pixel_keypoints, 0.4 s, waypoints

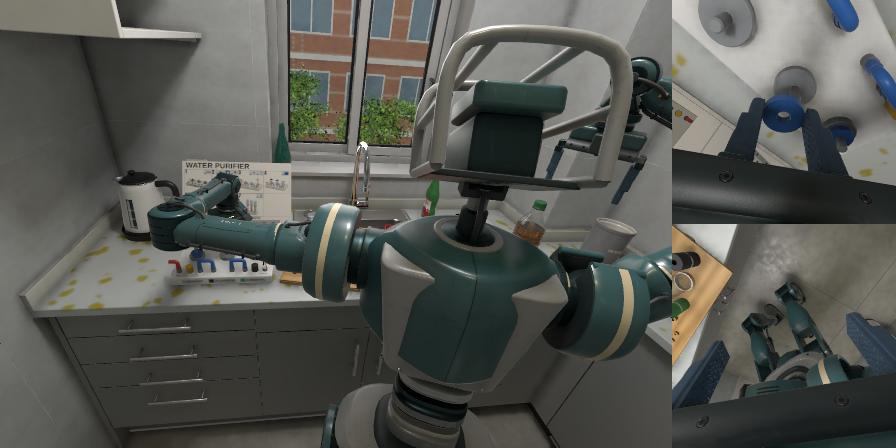R 505 -75 652, -7 86 50, 74 38 -56, 110. L -351 48 1037, -18 78 60, -74 29 -60, 36. Base. Camera 686, 7 -86 -50

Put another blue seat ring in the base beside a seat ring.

R771357501 L389482499382529503396523496
